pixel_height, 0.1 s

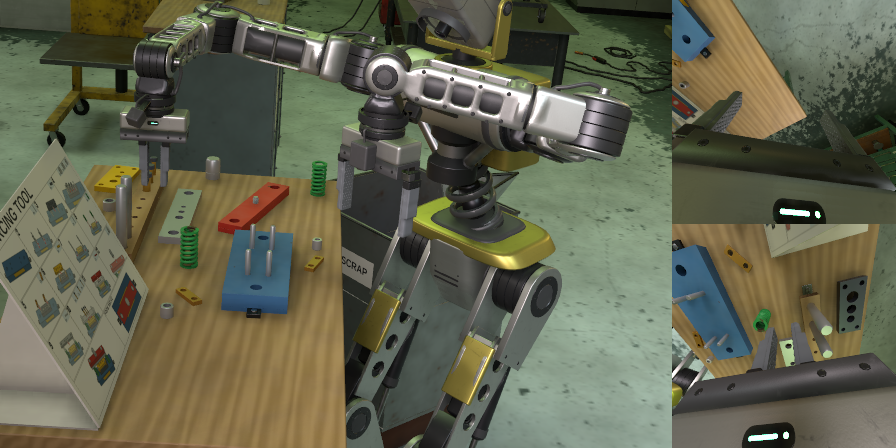R -265 661 1737, 0 100 0, -100 0 -1, 21. L 97 568 1413, 0 100 0, 69 0 -72, 110. Base. Camera 833, 3 38 92, 100 -7 0

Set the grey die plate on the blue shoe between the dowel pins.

R125172173500500500531 L373213265
